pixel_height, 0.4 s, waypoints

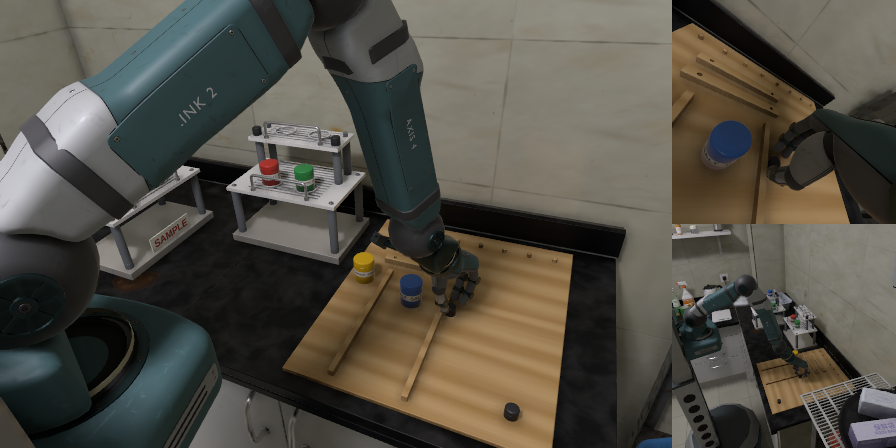R 167 567 625, 0 100 0, 79 0 61, 22, tips 15 28 124, 24 65 125, 7 65 125. Base. Camera 601, -3 53 84, 100 6 0

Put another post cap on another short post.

R456300026500500500495t500500500i500500500m500500500 B500500500
